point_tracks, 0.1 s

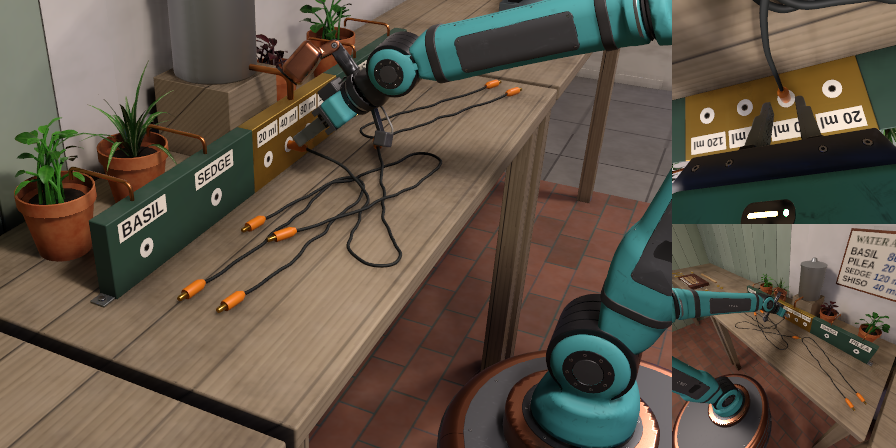R -49 -155 1396, -66 42 63, -46 43 -77, 30. Camera 627, 1 -87 -49
0: (353.1, 97.5, 1.320)
1: (313.4, 128.2, 1.415)
2: (299.1, 138.4, 1.376)

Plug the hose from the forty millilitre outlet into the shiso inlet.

0: (366.8, 87.0, 1.312)
1: (332.3, 118.0, 1.414)
2: (314.9, 126.8, 1.379)
